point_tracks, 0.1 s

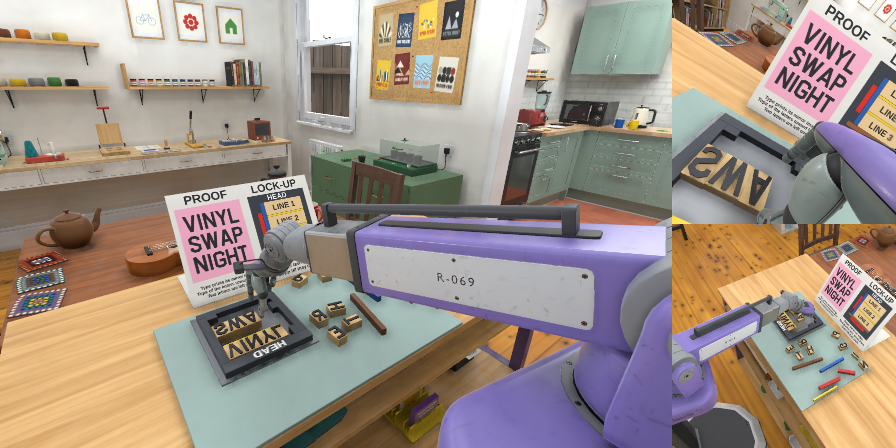R -188 185 817, -12 94 32, -50 -33 80, 35, tips 15 8 122, 15 84 123, 7 34 82, -8 30 72, -17 31 64. Base. Camera 550, 1 -92 -38
0: (257.1, 255.3, 0.779)
1: (258.6, 308.1, 0.795)
2: (251.3, 295.9, 0.840)
3: (0.015, 0.008, 0.122)
4: (0.015, 0.084, 0.123)
5: (0.007, 0.034, 0.082)
6: (-0.008, 0.030, 0.072)
7: (-0.017, 0.031, 0.064)
base: (0.000, 0.000, 0.000)

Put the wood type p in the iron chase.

0: (271.9, 242.1, 0.817)
1: (270.9, 292.4, 0.835)
2: (270.3, 279.9, 0.886)
3: (0.015, 0.009, 0.121)
4: (0.015, 0.086, 0.123)
5: (0.007, 0.035, 0.085)
6: (-0.008, 0.031, 0.075)
7: (-0.017, 0.031, 0.069)
